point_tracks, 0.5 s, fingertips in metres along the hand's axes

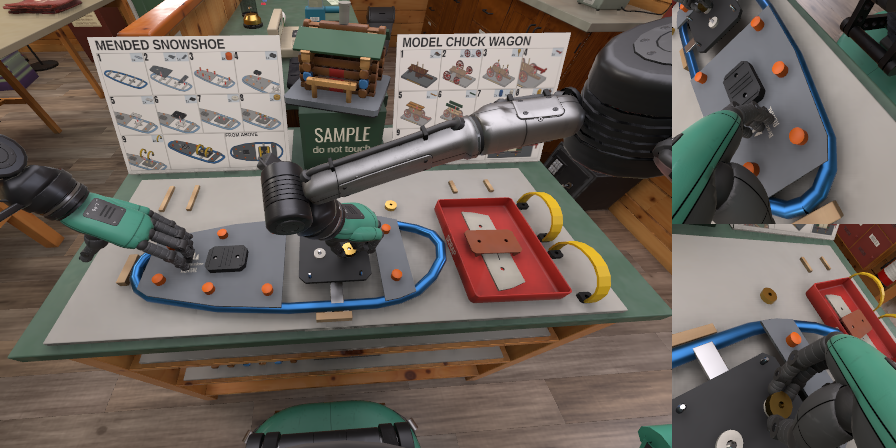R 23 42 484, -1 63 77, 84 -42 35, 17, tips 12 30 124, 25 60 125, 6 63 125, -10 43 56, -22 42 51. L -344 68 460, -24 62 75, -97 -11 -23, 96, tips 15 29 114, 21 -122 114, 4 -123 115, -13 -123 111, -29 -119 90. Base. Head -3 43. Camera 1279, 1 -63 -78
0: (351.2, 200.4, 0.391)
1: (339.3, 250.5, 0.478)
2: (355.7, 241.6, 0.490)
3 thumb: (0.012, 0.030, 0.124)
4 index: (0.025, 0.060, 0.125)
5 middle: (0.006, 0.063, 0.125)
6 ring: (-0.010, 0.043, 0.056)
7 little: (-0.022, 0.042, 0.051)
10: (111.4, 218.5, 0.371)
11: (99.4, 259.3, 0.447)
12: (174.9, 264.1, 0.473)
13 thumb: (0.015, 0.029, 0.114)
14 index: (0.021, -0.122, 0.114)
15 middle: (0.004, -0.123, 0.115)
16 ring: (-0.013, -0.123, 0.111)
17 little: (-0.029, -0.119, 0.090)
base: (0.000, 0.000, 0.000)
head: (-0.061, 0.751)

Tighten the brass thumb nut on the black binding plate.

0: (351.3, 199.4, 0.392)
1: (342.4, 246.5, 0.483)
2: (353.9, 244.8, 0.485)
3 thumb: (0.019, 0.058, 0.113)
4 index: (0.022, 0.047, 0.120)
5 middle: (0.006, 0.052, 0.121)
6 ring: (-0.011, 0.043, 0.056)
10: (116.1, 221.7, 0.376)
11: (99.7, 261.2, 0.450)
12: (175.2, 267.2, 0.479)
14 index: (0.021, -0.123, 0.113)
15 middle: (0.004, -0.118, 0.118)
17 little: (-0.028, -0.119, 0.090)
